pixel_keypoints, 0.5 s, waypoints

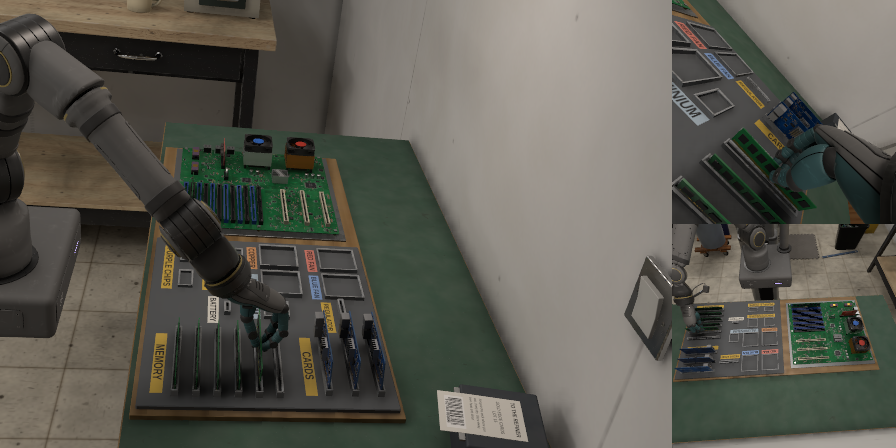R -109 167 1168, -13 86 50, 98 5 17, 0, tips 13 34 105, 21 46 106, 5 46 106. Base. Camera 798, 13 -86 -49

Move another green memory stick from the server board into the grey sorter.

R427574502414677501431678502t500505499i499498499m500497499 B500500500
